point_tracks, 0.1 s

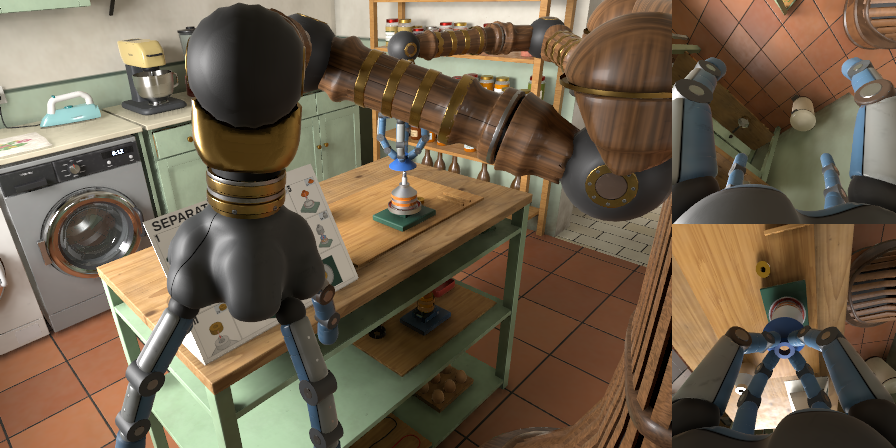R 188 -198 1415, 5 89 45, -22 45 -86, 24, tips 0 -20 179, 21 0 178, 0 24 178, -22 0 179. L -85 144 472, -9 89 44, 70 -26 67, 195, tips 0 110 179, 110 0 179, 0 -110 179, -110 0 179. Base. Camera 1491, -6 -89 -44
0: (402.3, 110.0, 1.360)
1: (402.9, 149.9, 1.434)
2: (401.2, 155.1, 1.395)
3: (0.000, -0.020, 0.179)
4: (0.021, 0.000, 0.178)
5: (0.000, 0.024, 0.178)
6: (-0.022, 0.000, 0.179)
10: (244.8, 267.7, 0.419)
11: (325.3, 330.6, 0.544)
12: (132.8, 440.8, 0.400)
13: (0.000, 0.110, 0.179)
14: (0.110, 0.000, 0.179)
15: (0.000, -0.110, 0.179)
16: (-0.110, 0.000, 0.179)
base: (0.000, 0.000, 0.000)

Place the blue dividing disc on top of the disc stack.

0: (403.5, 112.4, 1.359)
1: (404.0, 153.3, 1.425)
2: (402.9, 156.7, 1.399)
3: (0.000, -0.011, 0.173)
4: (0.007, 0.000, 0.171)
5: (0.000, 0.010, 0.171)
6: (-0.008, -0.001, 0.171)
10: (244.6, 268.5, 0.420)
11: (325.0, 331.0, 0.545)
12: (132.7, 441.3, 0.401)
